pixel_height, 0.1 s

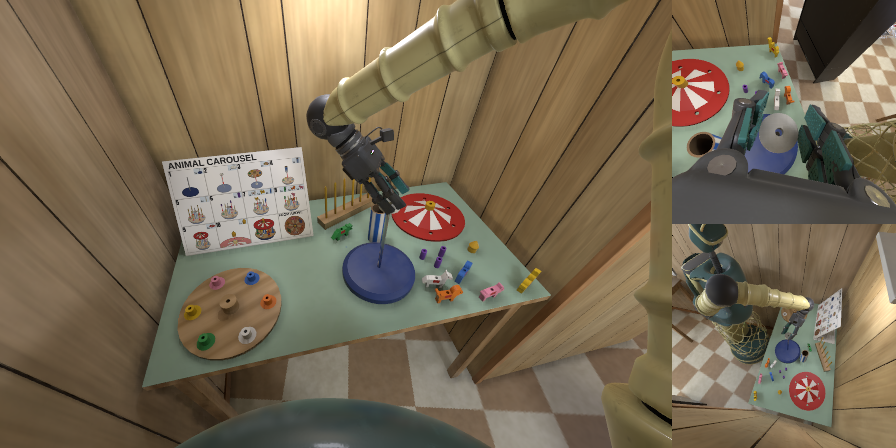R 136 380 501, 67 71 -22, -31 0 -95, 50. Base. Head 3 43. Camera 675, 0 68 73, 100 0 0

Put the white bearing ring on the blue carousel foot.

R392200282500500500490 B500500500 E500500
